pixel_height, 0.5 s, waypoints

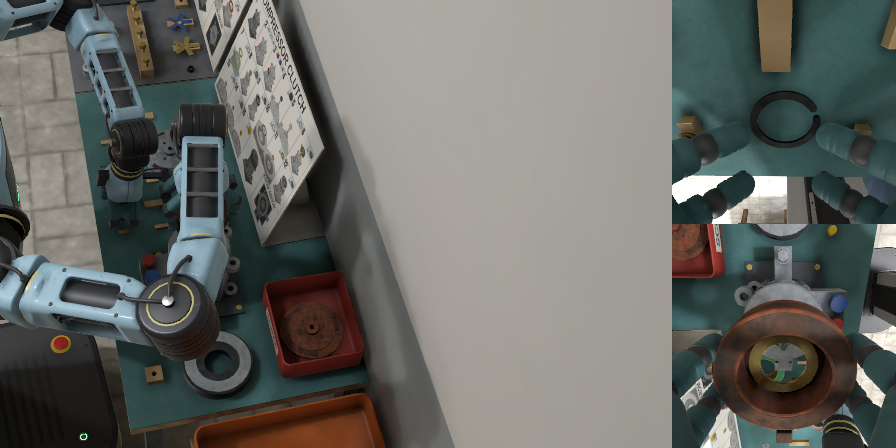R -52 1303 882, 0 100 0, -96 0 -27, 79, tips 19 -47 131, 19 48 131, -19 48 132, -19 -48 131. L -223 1548 1032, -20 98 -6, 27 0 -96, 36, tips 18 26 111, 19 -27 111, -19 -27 111, -19 26 111. Base. Camera 1553, 11 82 55, 99 -13 0

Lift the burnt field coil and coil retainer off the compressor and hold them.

R206238288500500500485t499537493i500444484m500445485r500555484 L114210005500500500501t500500500i500500500m500500500r500500500 B500500500
